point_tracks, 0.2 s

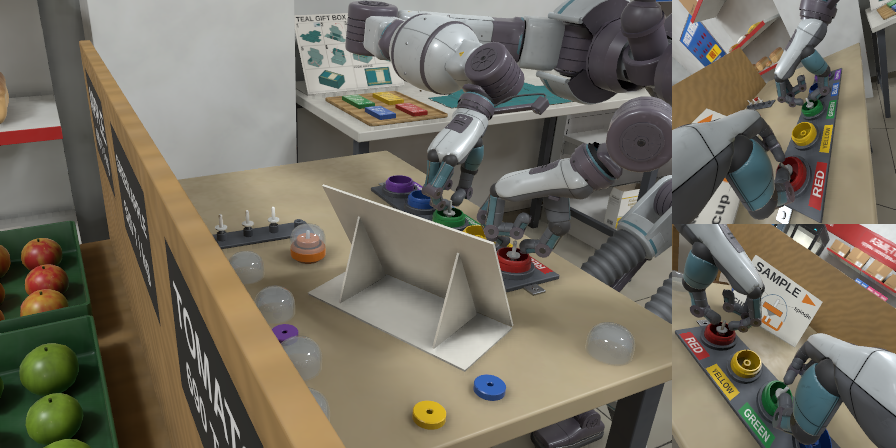R 194 -29 1088, -8 93 36, -71 20 -68, 7, tips 24 39 133, 26 77 135, 9 55 85. L 266 40 945, -11 88 46, 90 29 -33, 4, tips 24 -40 133, 27 -75 135, 9 -54 85. Base. Camera 477, 1 -90 -43
0: (457.0, 138.9, 1.045)
1: (451.1, 205.1, 1.097)
2: (442.0, 208.0, 1.079)
3: (0.024, 0.039, 0.133)
4: (0.026, 0.077, 0.135)
5: (0.009, 0.055, 0.085)
10: (531.4, 176.8, 0.889)
11: (519.1, 251.8, 0.941)
12: (503.5, 247.1, 0.949)
13: (0.024, -0.040, 0.133)
14: (0.027, -0.075, 0.135)
15: (0.009, -0.054, 0.085)
base: (0.000, 0.000, 0.000)

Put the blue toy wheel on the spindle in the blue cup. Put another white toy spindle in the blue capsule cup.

0: (457.8, 131.4, 1.040)
1: (451.7, 198.3, 1.092)
2: (442.7, 201.0, 1.073)
5: (0.009, 0.055, 0.090)
10: (537.8, 165.2, 0.878)
11: (527.0, 242.4, 0.928)
12: (506.9, 236.4, 0.938)
13: (0.024, -0.034, 0.133)
14: (0.026, -0.081, 0.135)
15: (0.009, -0.054, 0.092)
